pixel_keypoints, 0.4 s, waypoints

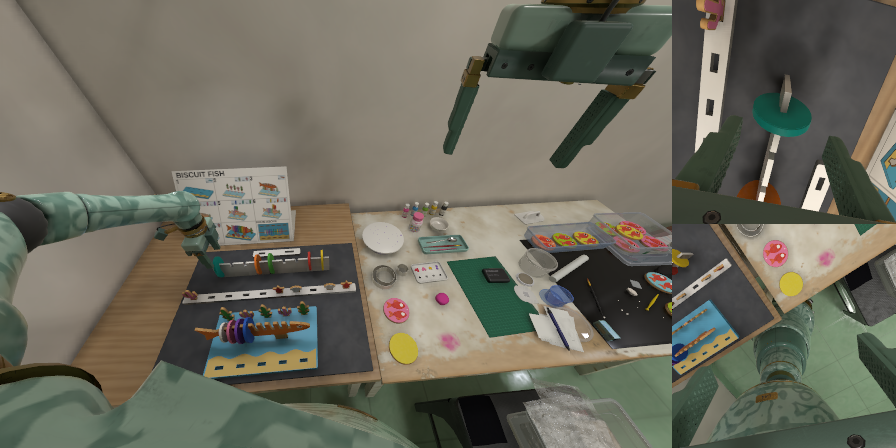R 200 -90 264, 0 70 71, 96 19 -18, 110. L -398 102 724, 1 70 71, -9 -71 70, 64. Base. Camera 720, 0 -70 -72

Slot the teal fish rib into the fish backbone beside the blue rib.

R748175497 L369530565387547556380579561 B500500500
